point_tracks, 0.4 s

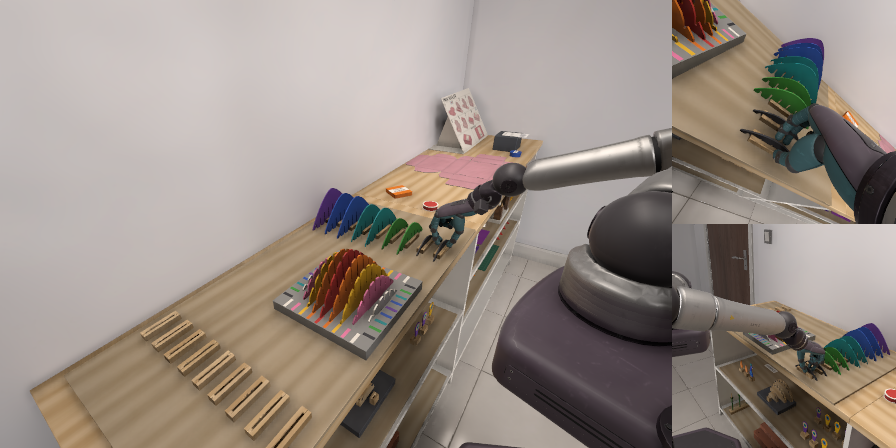R 297 47 908, -1 86 51, -80 -32 52, 14, tips 15 33 125, 24 61 126, 6 61 125, -10 40 66, -22 39 60. Base. Camera 524, -5 -88 -48
0: (451.7, 201.0, 0.847)
1: (449.3, 242.2, 0.900)
2: (437.5, 237.9, 0.917)
3: (0.015, 0.033, 0.125)
4: (0.024, 0.061, 0.126)
5: (0.006, 0.061, 0.125)
6: (-0.010, 0.040, 0.066)
7: (-0.022, 0.039, 0.060)
base: (0.000, 0.000, 0.000)

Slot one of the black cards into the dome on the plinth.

0: (452.4, 201.0, 0.847)
1: (447.6, 241.3, 0.903)
2: (440.6, 238.8, 0.914)
3: (0.015, 0.042, 0.125)
4: (0.024, 0.051, 0.126)
5: (0.006, 0.053, 0.125)
6: (-0.010, 0.040, 0.065)
7: (-0.021, 0.039, 0.059)
